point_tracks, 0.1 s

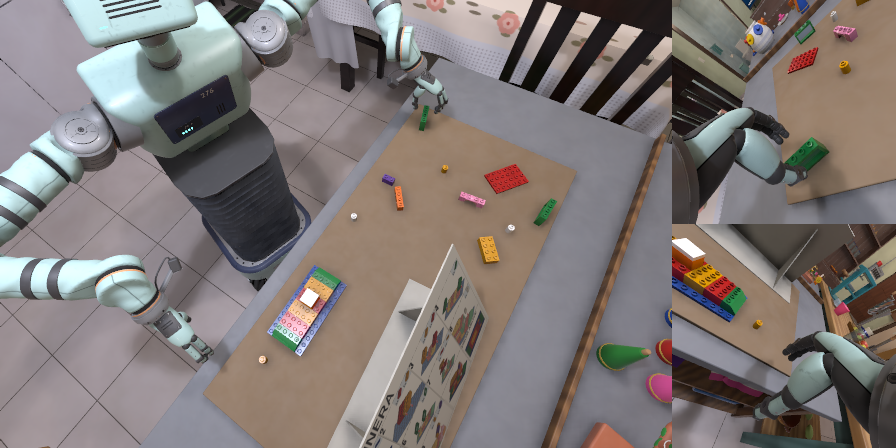R -290 234 717, 6 44 90, 63 68 -37, 76, tips 12 -5 104, 17 84 105, 4 84 105. L 258 -331 978, 6 44 90, -96 -22 17, 45, tips 13 -10 104, 17 -68 105, 4 -68 105. Base. Camera 819, -6 -44 -90
0: (168.2, 325.2, 0.609)
1: (185.7, 317.0, 0.735)
2: (207.8, 354.1, 0.699)
3: (0.012, -0.005, 0.104)
4: (0.017, 0.084, 0.105)
5: (0.004, 0.084, 0.105)
10: (433.9, 71.7, 0.871)
11: (414.1, 104.9, 0.984)
12: (437.1, 108.6, 0.973)
13: (0.013, -0.010, 0.104)
14: (0.017, -0.068, 0.105)
15: (0.004, -0.068, 0.105)
base: (0.000, 0.000, 0.000)

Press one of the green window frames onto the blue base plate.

0: (168.4, 325.4, 0.610)
1: (185.9, 317.0, 0.735)
2: (208.0, 354.2, 0.699)
5: (0.003, 0.084, 0.105)
10: (433.0, 76.7, 0.882)
11: (415.2, 109.3, 0.994)
12: (434.7, 112.3, 0.985)
13: (0.013, -0.015, 0.104)
14: (0.017, -0.064, 0.105)
15: (0.004, -0.063, 0.105)
